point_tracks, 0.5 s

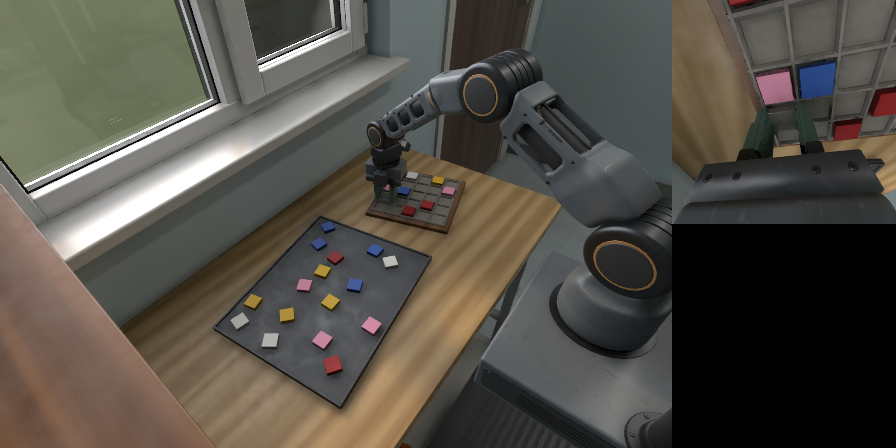R 137 -84 1051, 9 74 67, 90 23 -37, 29. Base. Camera 689, -9 -74 -67
0: (385.1, 154.6, 0.971)
1: (376.7, 190.4, 1.060)
2: (393.9, 194.0, 1.042)
base: (0.000, 0.000, 0.000)

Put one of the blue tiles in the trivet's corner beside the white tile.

0: (385.0, 153.7, 0.969)
1: (374.2, 189.2, 1.061)
2: (396.5, 193.8, 1.038)
